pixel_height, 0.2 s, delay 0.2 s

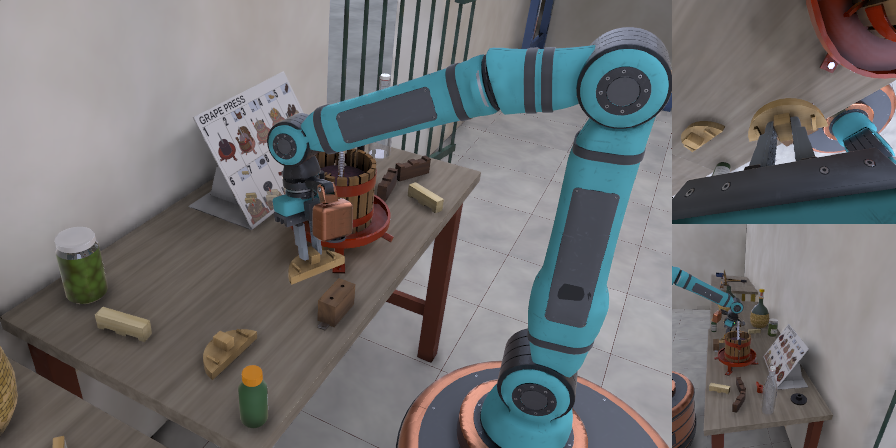R -23 728 1011, 14 97 -20, 82 0 58, 21. Camera 837, 2 55 84, 100 -4 0

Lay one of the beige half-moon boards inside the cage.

R324211188500567500479
